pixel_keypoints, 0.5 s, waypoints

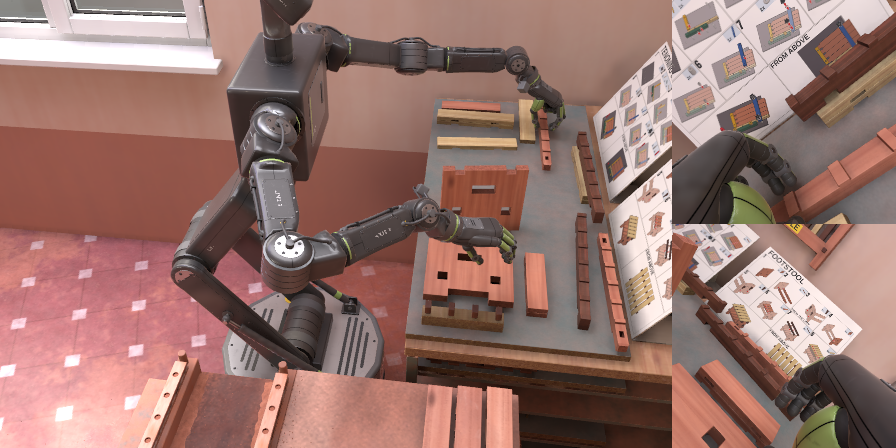R 332 66 1487, 38 67 64, 92 -37 -16, 37, tips 15 21 124, 21 73 126, 4 72 125, -12 73 121, -28 75 109. L 611 -290 2032, 4 76 65, -98 -8 16, 27, tips 15 -26 124, 24 -67 125, 6 -68 125, -10 -40 66, -21 -39 60. Base. Camera 1972, -4 -76 -65

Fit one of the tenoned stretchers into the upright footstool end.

R639488500t500499500m500501500r500500500l500500500 L712305506696357506714359505t500500500i500500500m500500500r500500500l500500500 B500500500
